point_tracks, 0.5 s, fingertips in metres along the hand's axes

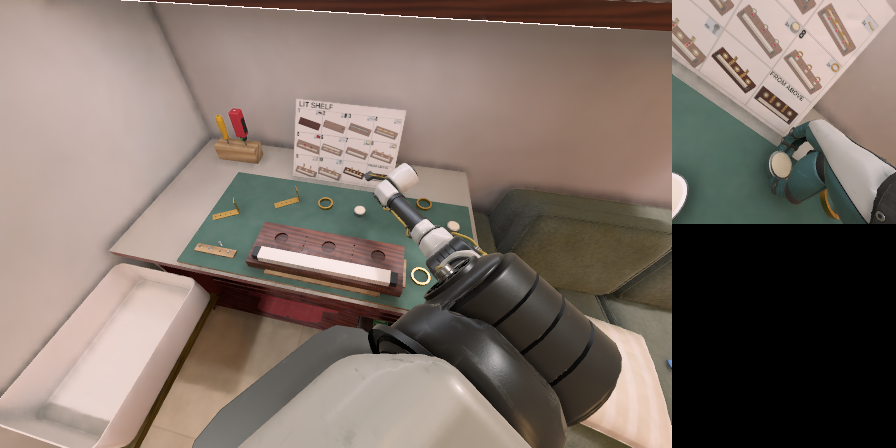R 207 -104 935, 1 59 81, 21 -79 58, 36, tips 15 21 124, 23 72 125, 6 72 125, -10 40 61, -21 40 55. Base. Head -38 52. Camera 711, 0 -61 -79
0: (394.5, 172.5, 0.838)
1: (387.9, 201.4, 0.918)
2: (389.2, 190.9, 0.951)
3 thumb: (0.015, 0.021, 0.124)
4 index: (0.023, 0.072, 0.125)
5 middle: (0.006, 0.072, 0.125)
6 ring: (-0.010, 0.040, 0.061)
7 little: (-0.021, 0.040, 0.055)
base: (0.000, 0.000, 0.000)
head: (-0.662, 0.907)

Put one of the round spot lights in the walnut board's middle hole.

0: (394.8, 164.8, 0.801)
1: (388.3, 194.1, 0.886)
2: (388.7, 186.1, 0.910)
3 thumb: (0.016, 0.033, 0.122)
4 index: (0.023, 0.066, 0.124)
5 middle: (0.006, 0.066, 0.124)
6 ring: (-0.010, 0.041, 0.057)
7 little: (-0.021, 0.040, 0.052)
head: (-0.660, 0.907)
